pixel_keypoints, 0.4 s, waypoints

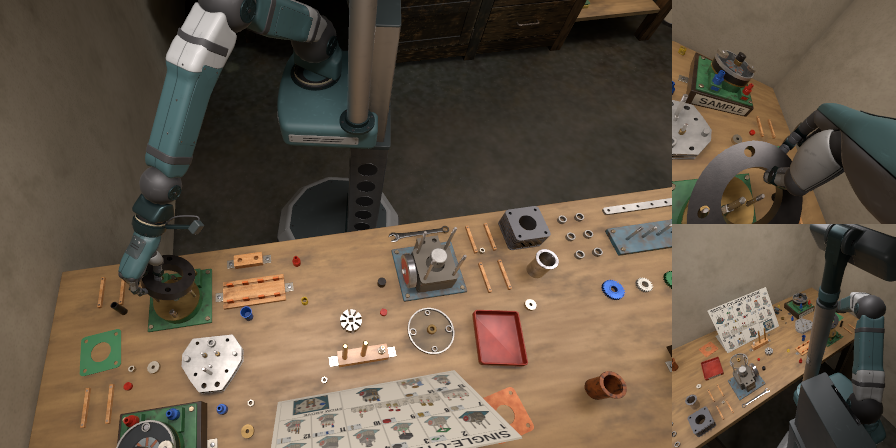R -404 131 881, -8 62 78, -52 64 -56, 12, tips 16 28 125, 16 64 124, 6 45 62. Base. Camera 1014, -1 -49 -87

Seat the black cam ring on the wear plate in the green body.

R282571502314593510308604523t505542479i507465482m500500500 B500500500
